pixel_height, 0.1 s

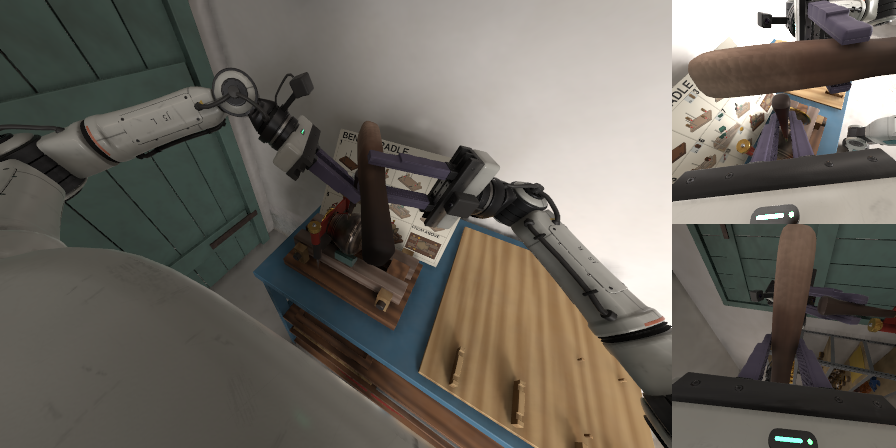R 53 201 289, -98 -21 3, -22 98 -3, 43. L 39 293 359, 73 67 -8, -5 -6 -100, 18. Base. Head 31 47. Camera 582, 0 74 68, 100 0 0

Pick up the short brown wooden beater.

R361197336500500501490 L354192287500500500482 B500500500
